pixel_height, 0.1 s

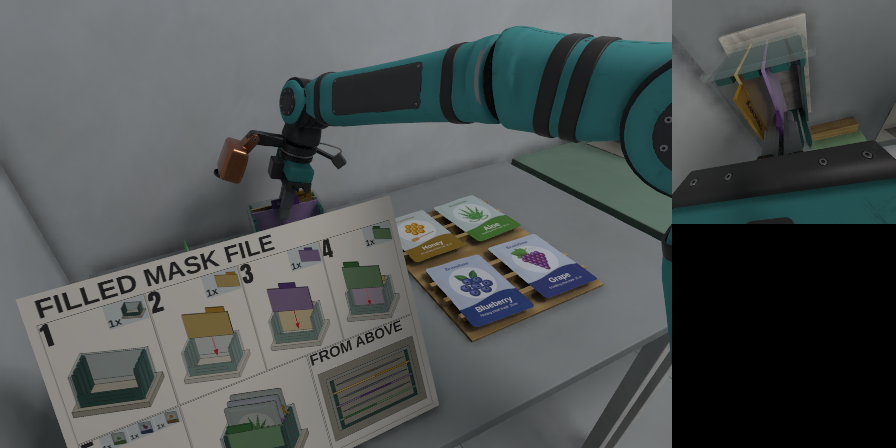R -129 427 676, -31 95 -11, 33 0 -94, 3. Camera 527, -3 56 83, 100 5 0

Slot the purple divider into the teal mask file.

R283213095500500500497
